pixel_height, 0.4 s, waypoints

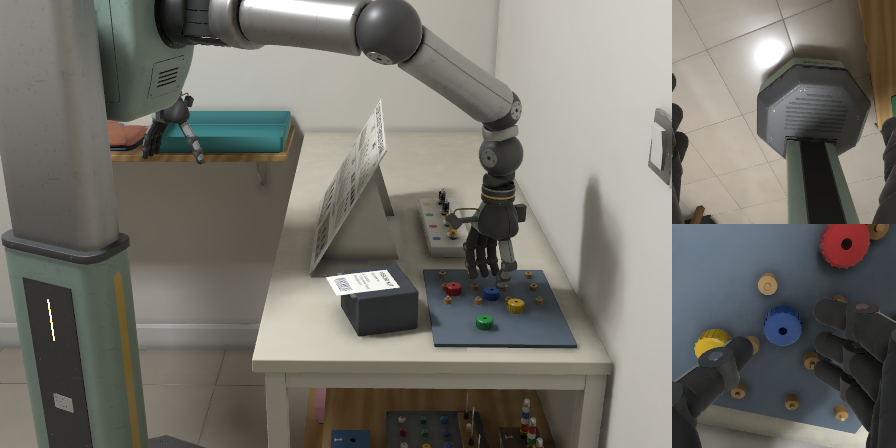R 284 664 1405, 0 100 0, -34 0 94, 39, tips 0 -30 145, 23 27 147, 0 27 147, -23 27 147. L -408 609 2006, 0 100 0, 90 0 -44, 126, tips 0 76 145, 23 -74 147, 0 -74 147, -23 -74 147. Base. Camera 721, 0 37 93, 100 1 0

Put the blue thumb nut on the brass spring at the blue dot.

R490288028t500500500i500501500m500500500r500501500 L174153112 B500500500
